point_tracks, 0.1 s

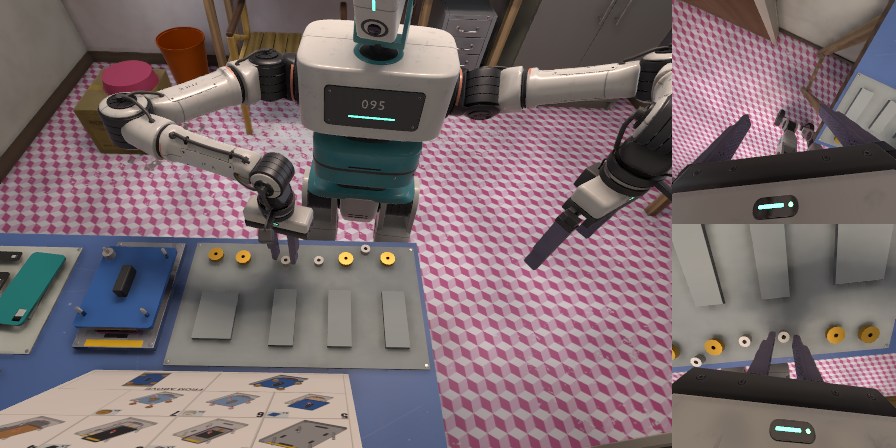R -117 71 829, -3 60 80, -97 -22 13, 32. L 400 37 645, -3 60 80, -87 38 -31, 128. Base. Camera 743, 3 -60 -80
0: (279.1, 222.7, 0.733)
1: (294.8, 256.9, 0.825)
2: (273.1, 251.6, 0.832)
10: (601.6, 200.1, 0.549)
11: (530.7, 260.9, 0.622)
12: (586.9, 227.8, 0.669)
base: (0.000, 0.000, 0.000)

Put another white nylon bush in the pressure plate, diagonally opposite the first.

0: (279.0, 223.0, 0.733)
1: (294.9, 257.1, 0.826)
2: (273.2, 251.9, 0.833)
10: (601.6, 200.2, 0.549)
11: (530.7, 260.9, 0.622)
12: (586.9, 227.8, 0.669)
